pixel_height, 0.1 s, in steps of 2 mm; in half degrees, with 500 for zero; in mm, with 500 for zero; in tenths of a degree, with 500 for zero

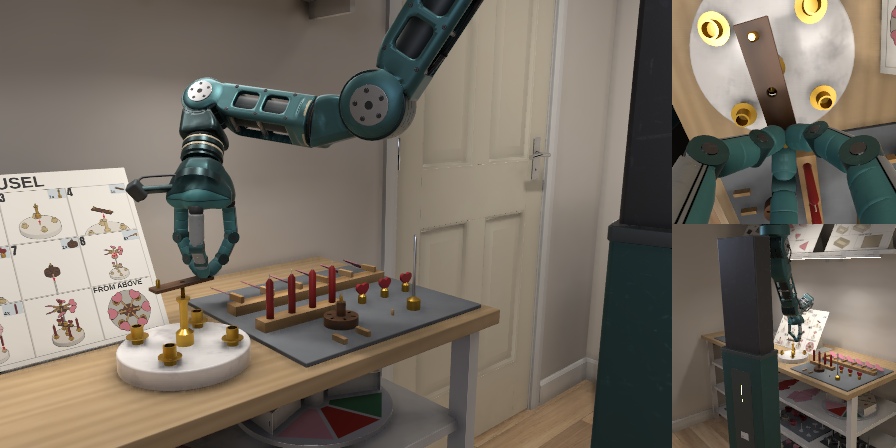R -193 223 840, -1 100 3, -2 -3 100, 1, tips 0 -7 152, 8 5 152, -8 5 152. Base. Camera 1162, 0 18 98, 100 0 0

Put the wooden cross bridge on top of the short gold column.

R203270467500500500499t500508496i490494494m510493494 B500500500
